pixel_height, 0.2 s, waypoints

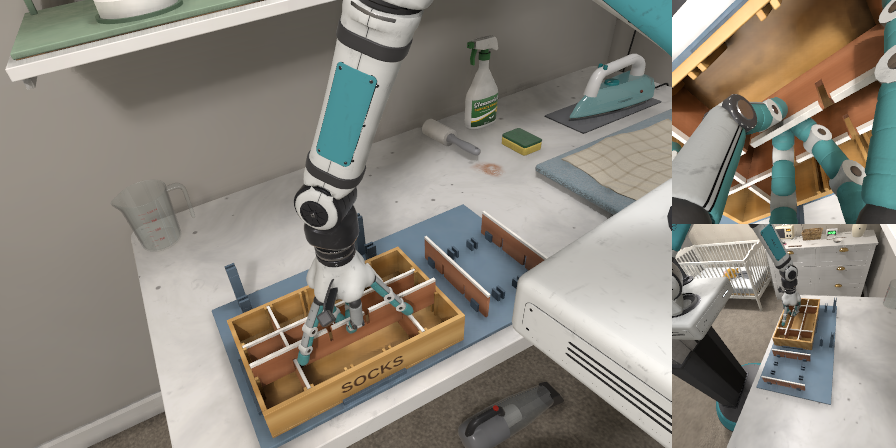R -58 611 524, 1 100 -2, -43 2 90, 4, tips 0 -9 147, 95 -31 143, 6 8 147, -7 8 148, -97 -32 142. Camera 712, -8 61 79, 99 13 0

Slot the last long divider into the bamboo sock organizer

R348323095496500498496t500505497i504499497m498497498r504496497l492498494
